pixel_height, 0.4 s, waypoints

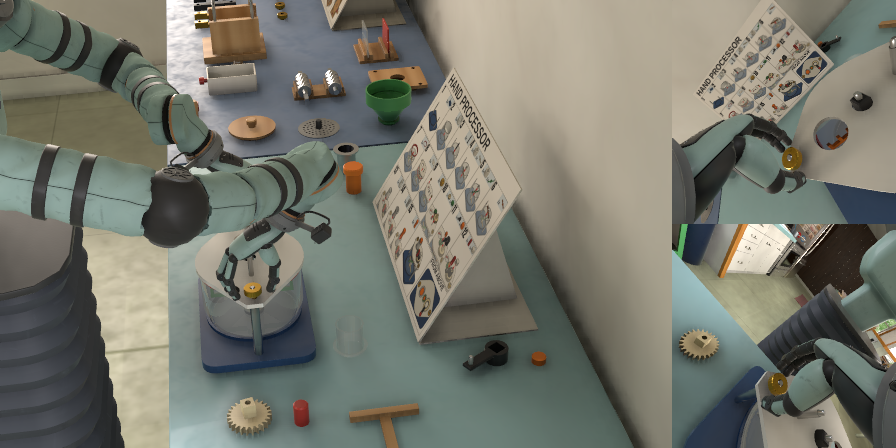R -159 942 1279, -1 100 1, -98 0 -19, 38, tips 13 14 104, 20 65 106, 5 64 105. L -187 944 1491, -1 100 1, -98 -1 -19, 38, tips 13 -14 104, 21 -64 105, 6 -65 105. Base. Camera 1082, -2 55 84, 100 4 0

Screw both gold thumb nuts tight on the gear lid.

R252287141499474500501t500500500i501501500m500500500 L243211140500475498501t500500500i500500500m500500500 B500500500
